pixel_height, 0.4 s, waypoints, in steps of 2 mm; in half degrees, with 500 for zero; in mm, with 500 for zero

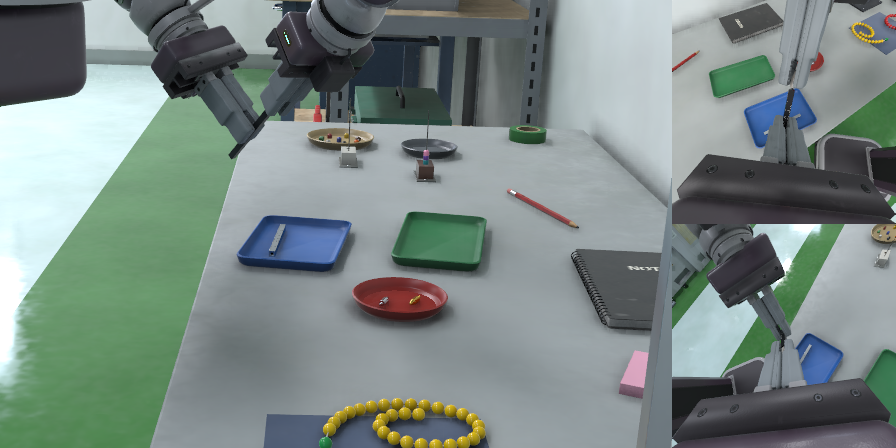R -57 225 1160, -48 70 54, 80 9 59, 5. L -94 266 1199, 60 70 -39, -64 14 -75, 6. Camera 1201, 1 30 95, 100 -3 0

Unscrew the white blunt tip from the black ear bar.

R277099488553422439495 L245126468500500500494
